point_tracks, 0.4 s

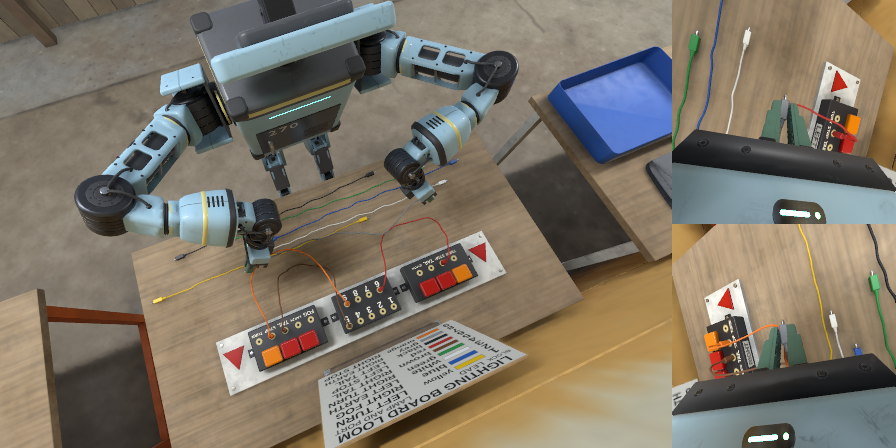R -246 119 897, -37 64 67, -33 -77 56, 11. L 281 -85 967, 55 30 78, 41 72 -56, 11. Base. Camera 1885, 0 -32 -95
0: (256.7, 239.4, 0.816)
1: (249.1, 269.8, 0.888)
2: (247.2, 260.7, 0.905)
10: (413.1, 179.3, 0.873)
11: (429.8, 198.6, 0.959)
12: (424.1, 191.8, 0.976)
base: (0.000, 0.000, 0.000)

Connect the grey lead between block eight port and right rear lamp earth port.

0: (241.5, 240.1, 0.789)
1: (242.8, 273.2, 0.862)
2: (242.5, 267.5, 0.876)
10: (387.1, 184.4, 0.841)
11: (402.9, 210.0, 0.923)
12: (398.9, 206.2, 0.937)
